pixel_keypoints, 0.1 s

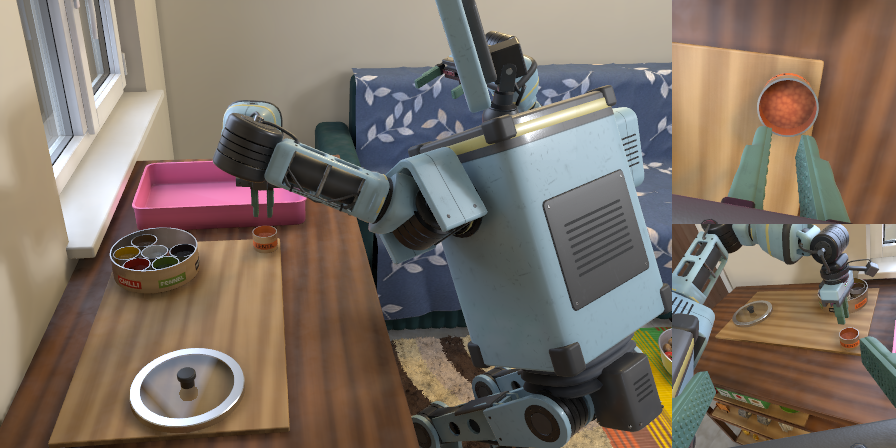R 232 -312 1469, -77 53 -36, -58 -35 74, 110. L -168 -30 1484, -3 86 52, 100 3 1, 20. Base. Camera 1625, 1 -88 -48

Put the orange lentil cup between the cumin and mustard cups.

R636260500 L435417512446489508429487512
